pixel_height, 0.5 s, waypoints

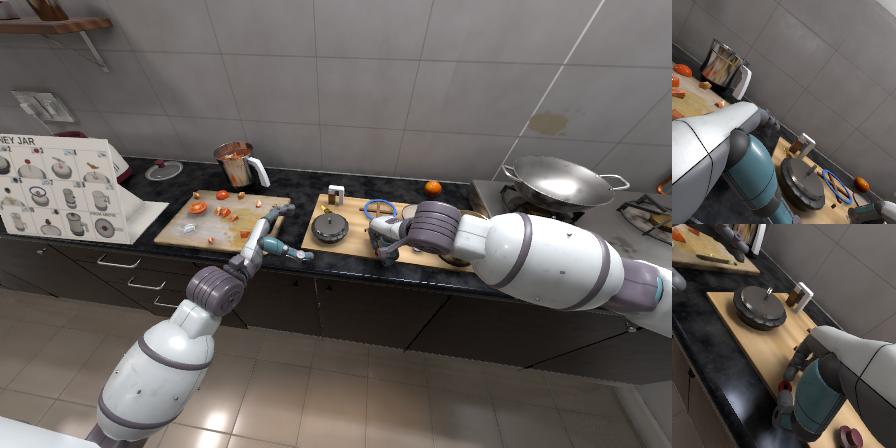R 127 538 387, 0 100 0, -32 0 95, 5, tips 24 39 133, 27 76 135, 9 54 85. L -101 475 418, 86 30 41, 39 13 -91, 119, tips 21 26 145, 30 -143 146, 6 -143 147. Base. Head 10 47. Camera 546, 0 73 68, 100 0 0

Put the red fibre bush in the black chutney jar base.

R379249025500500500496t500502499i500497499m500501498 L299230071t500501500m500500500 B500500500
